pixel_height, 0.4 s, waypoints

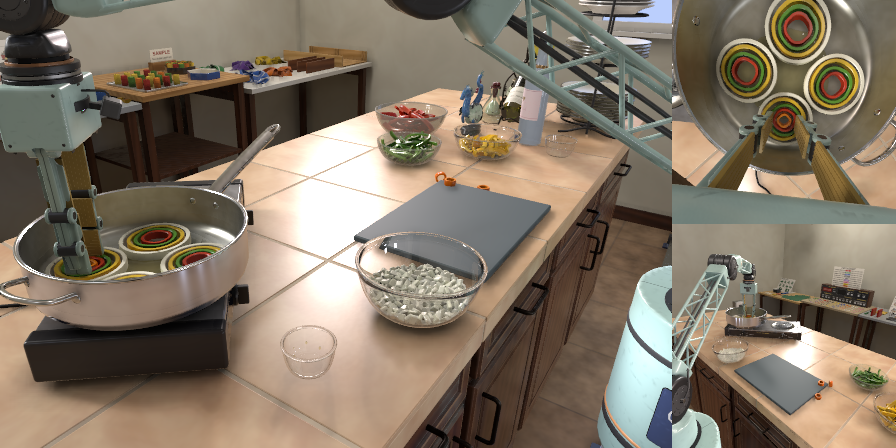R -364 361 673, 0 100 0, 8 0 -100, 44. Base. Camera 493, 0 43 90, 100 0 0

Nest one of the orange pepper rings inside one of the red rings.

R087231156501501500501 B499500500
